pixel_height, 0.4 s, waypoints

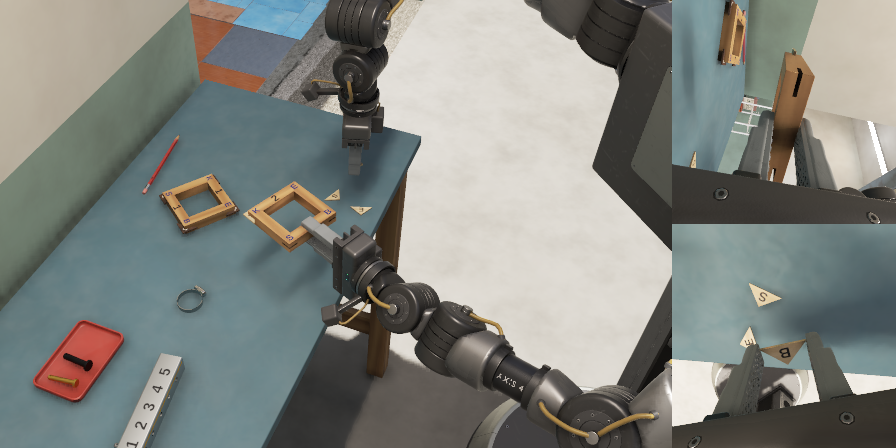R 42 932 1044, -2 100 0, 6 0 100, 38. L -32 889 827, -69 0 72, 0 -100 0, 19. Camera 1014, 1 73 69, 100 -1 0

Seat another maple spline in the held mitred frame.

R360199132500496506491 L310230124500500500481
